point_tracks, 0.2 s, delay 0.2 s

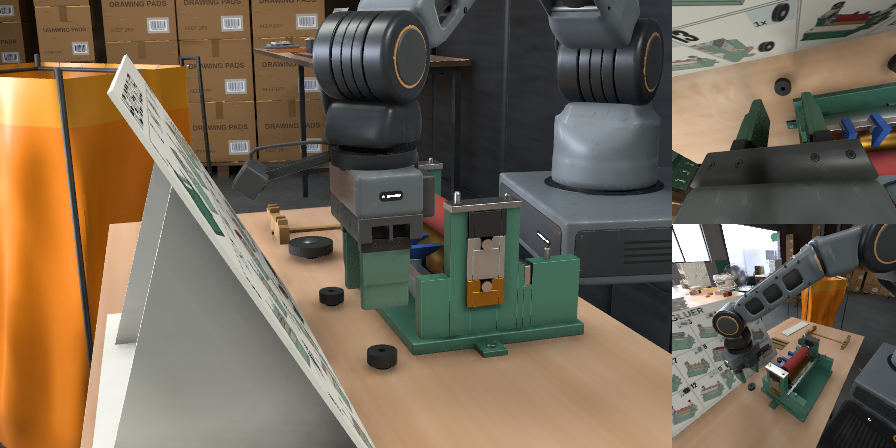R 33 50 679, 3 96 27, -23 -26 94, 42. Base. Camera 297, -3 -97 -25
0: (372.2, 141.3, 0.646)
1: (384.9, 293.9, 0.650)
2: (364.6, 270.3, 0.708)
base: (0.000, 0.000, 0.000)

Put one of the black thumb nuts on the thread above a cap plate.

0: (378.3, 173.7, 0.656)
1: (386.1, 325.2, 0.656)
2: (376.9, 298.8, 0.717)
